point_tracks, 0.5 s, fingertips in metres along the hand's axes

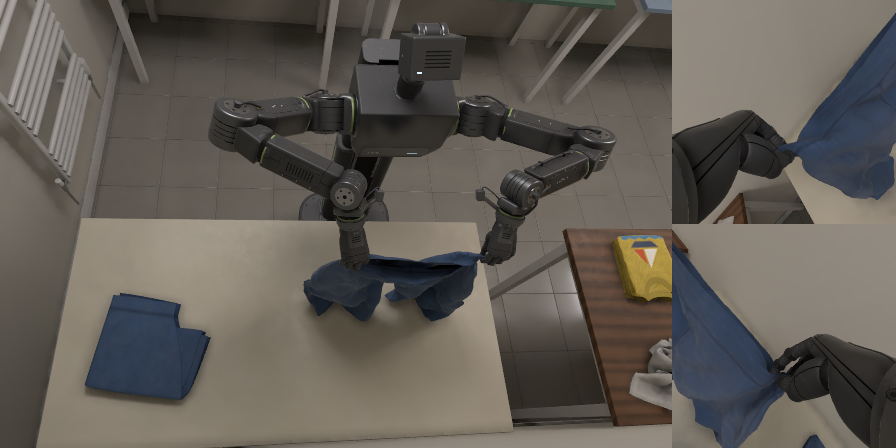R 46 81 1089, -12 40 91, 28 89 -36, 0, tips 13 42 101, 25 46 105, 3 48 105, -11 42 102, -24 43 92. L 369 76 1137, -12 40 91, 13 -90 41, 0, tips 16 -41 101, 14 -53 106, 4 -42 103, -10 -42 102, -23 -44 92. Base. Camera 1445, 12 -40 -91
0: (362.8, 238.4, 0.980)
1: (352.8, 253.1, 1.092)
2: (355.2, 260.8, 1.085)
3 thumb: (0.013, 0.042, 0.101)
4 index: (0.025, 0.046, 0.105)
5 middle: (0.003, 0.048, 0.105)
6 ring: (-0.011, 0.042, 0.102)
7 little: (-0.024, 0.043, 0.092)
10: (504.5, 235.3, 1.028)
11: (482.6, 249.6, 1.141)
12: (482.6, 257.0, 1.133)
13 thumb: (0.016, -0.041, 0.101)
14 index: (0.014, -0.053, 0.106)
15 middle: (0.004, -0.042, 0.103)
16 ring: (-0.010, -0.042, 0.102)
17 little: (-0.023, -0.044, 0.092)
base: (0.000, 0.000, 0.000)

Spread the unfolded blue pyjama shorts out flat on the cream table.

0: (367.8, 227.8, 0.929)
1: (356.8, 244.4, 1.041)
2: (359.4, 252.4, 1.034)
3 thumb: (0.017, 0.063, 0.087)
4 index: (0.016, 0.031, 0.098)
5 middle: (0.004, 0.039, 0.101)
6 ring: (-0.011, 0.041, 0.102)
7 little: (-0.023, 0.043, 0.092)
10: (516.8, 225.0, 0.977)
11: (492.5, 241.1, 1.090)
12: (492.6, 248.8, 1.082)
13 thumb: (0.017, -0.062, 0.089)
14 index: (0.017, -0.031, 0.097)
15 middle: (0.004, -0.037, 0.101)
16 ring: (-0.010, -0.043, 0.102)
17 little: (-0.023, -0.045, 0.092)
